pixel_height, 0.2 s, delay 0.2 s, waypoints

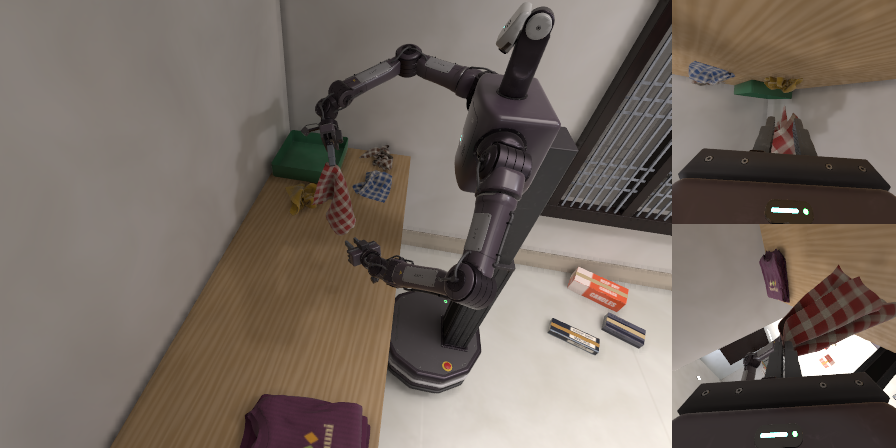R 3 689 988, 11 50 -86, 18 84 51, 2. L 80 963 871, -41 34 85, -90 0 -44, 26. Base. Camera 1145, 2 70 71, 100 -2 0

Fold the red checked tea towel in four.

R331162455500501500498 L351242182499500500500 B500500500
